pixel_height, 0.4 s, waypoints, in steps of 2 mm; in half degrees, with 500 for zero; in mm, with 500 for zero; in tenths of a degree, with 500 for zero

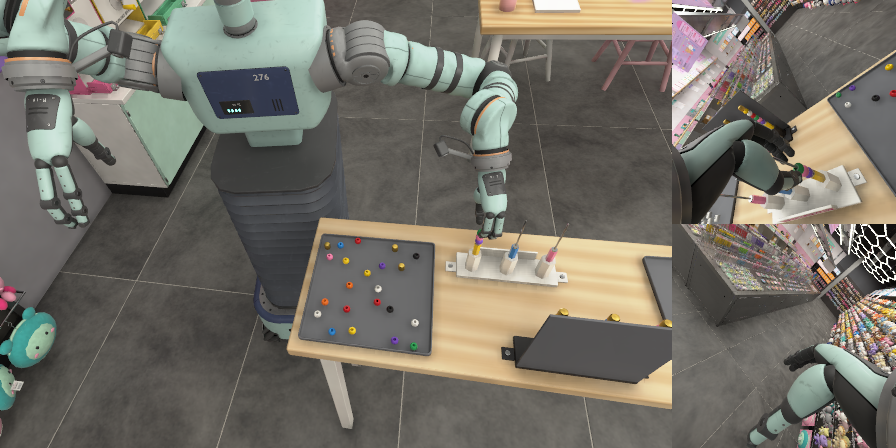R -323 341 348, 0 100 0, -3 0 -100, 81, tips 13 -10 103, 18 89 104, 3 90 105. L 218 642 485, 0 100 0, -16 0 99, 18, tips 12 -24 104, 20 -54 105, 6 -55 106. Base. Camera 1592, -7 78 62, 100 9 0

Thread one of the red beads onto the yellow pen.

R093186625 L479221501t500499500i500500500m500500500
